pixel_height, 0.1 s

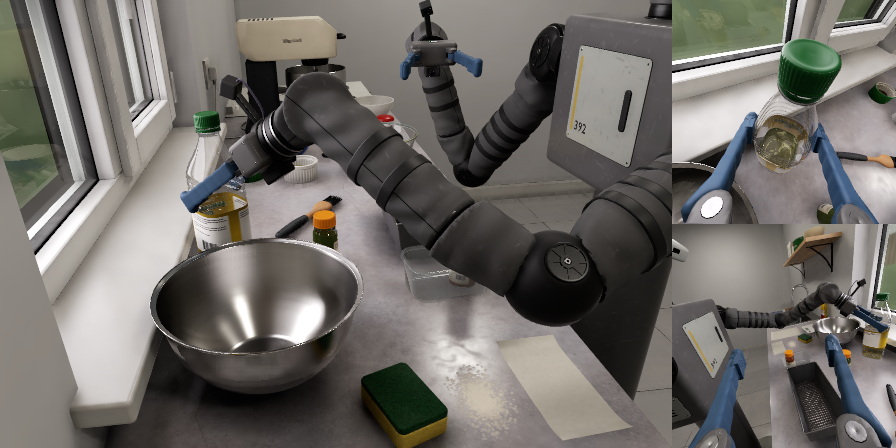R 197 175 1039, -4 7 -100, -100 1 4, 124. L -198 296 752, -69 59 42, 52 0 85, 82. Camera 474, -2 43 90, 100 3 0

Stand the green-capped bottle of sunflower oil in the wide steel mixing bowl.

R440068298 L208145247500495500490
